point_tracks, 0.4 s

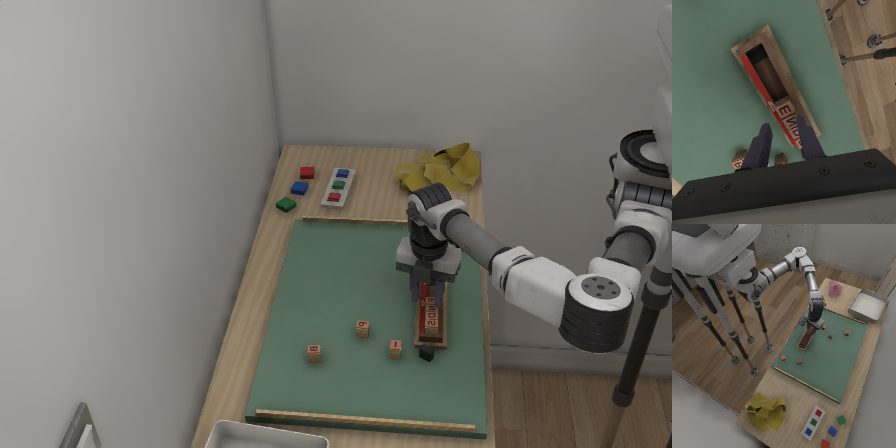R 174 140 1494, 5 78 63, 93 20 -31, 35. Base. Camera 1980, -4 -78 -62
0: (427.8, 248.8, 1.418)
1: (412.2, 293.1, 1.502)
2: (439.9, 299.6, 1.485)
base: (0.000, 0.000, 0.000)

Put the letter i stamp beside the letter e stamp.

0: (408.5, 268.1, 1.378)
1: (401.4, 306.8, 1.473)
2: (414.7, 325.9, 1.433)
